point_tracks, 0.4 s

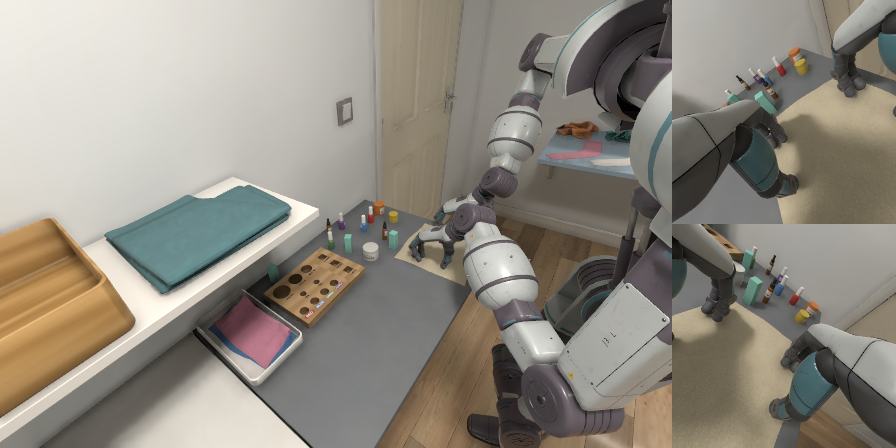R 439 29 1182, 9 82 57, -82 -26 51, 62, tips 21 17 153, 30 99 155, 6 99 155. L 328 121 1069, 9 82 57, 75 32 -58, 62, tips 21 -17 153, 30 -99 154, 5 -99 154. Base. Camera 755, -9 -82 -57
0: (455.4, 203.6, 1.114)
1: (462.6, 233.8, 1.161)
2: (440.7, 227.8, 1.203)
3: (0.021, 0.017, 0.153)
4: (0.030, 0.099, 0.155)
5: (0.006, 0.099, 0.155)
10: (434.3, 230.1, 1.001)
11: (442.4, 263.1, 1.045)
12: (420.2, 253.8, 1.093)
13: (0.021, -0.017, 0.153)
14: (0.030, -0.099, 0.154)
15: (0.005, -0.099, 0.154)
base: (0.000, 0.000, 0.000)

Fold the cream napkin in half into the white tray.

0: (455.3, 204.5, 1.116)
1: (462.5, 234.6, 1.163)
2: (440.5, 228.7, 1.205)
5: (0.006, 0.098, 0.154)
10: (434.1, 231.1, 1.004)
11: (442.2, 264.0, 1.048)
12: (420.0, 254.7, 1.096)
15: (0.005, -0.098, 0.154)
